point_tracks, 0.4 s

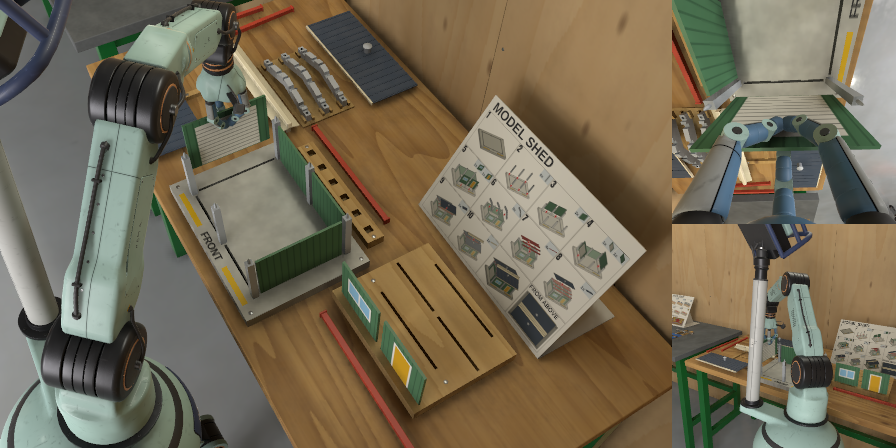R -226 -214 1456, -3 57 82, -100 -4 -1, 1, tips 0 -8 145, 6 1 146, -10 5 146. Base. Camera 1218, 0 -59 -81
0: (219.1, 76.2, 1.357)
1: (230.4, 119.4, 1.456)
2: (220.5, 119.0, 1.456)
3: (0.000, -0.008, 0.145)
4: (0.006, 0.001, 0.146)
5: (-0.010, 0.005, 0.146)
base: (0.000, 0.000, 0.000)

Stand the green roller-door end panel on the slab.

0: (222.4, 93.5, 1.393)
1: (236.1, 134.3, 1.492)
2: (220.6, 133.8, 1.492)
3: (0.000, 0.008, 0.135)
4: (-0.015, -0.009, 0.129)
5: (0.015, -0.008, 0.128)
